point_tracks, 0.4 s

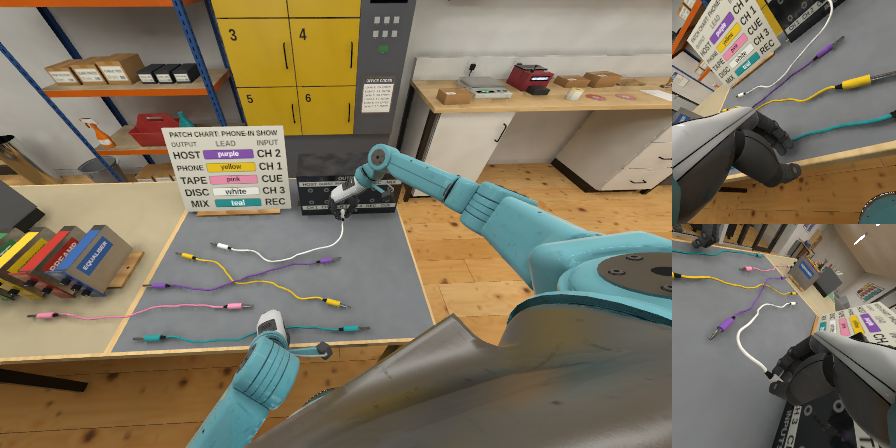R 22 -30 720, 0 63 77, -100 4 -3, 7, tips 16 36 124, 24 59 126, 7 58 125. L -125 270 519, 3 70 71, 47 62 -63, 24, tips 15 -28 124, 24 -67 126, 7 -66 125. Base. Head -28 48. Camera 1450, 0 -66 -75
0: (343.1, 185.0, 0.627)
1: (346.2, 213.4, 0.720)
2: (337.7, 213.7, 0.719)
3: (0.016, 0.036, 0.124)
4: (0.024, 0.059, 0.126)
5: (0.007, 0.058, 0.125)
10: (268.6, 318.9, 0.434)
11: (284.0, 348.7, 0.505)
12: (278.0, 330.9, 0.533)
13: (0.015, -0.028, 0.124)
14: (0.024, -0.067, 0.126)
15: (0.007, -0.066, 0.125)
base: (0.000, 0.000, 0.000)
head: (-0.488, 0.844)

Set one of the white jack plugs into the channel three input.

0: (343.5, 183.2, 0.634)
1: (345.3, 211.5, 0.727)
2: (339.2, 211.8, 0.726)
3: (0.019, 0.061, 0.113)
4: (0.022, 0.046, 0.121)
5: (0.005, 0.046, 0.119)
10: (268.6, 318.9, 0.434)
11: (284.0, 348.7, 0.505)
12: (278.0, 330.7, 0.533)
13: (0.015, -0.027, 0.124)
14: (0.024, -0.067, 0.125)
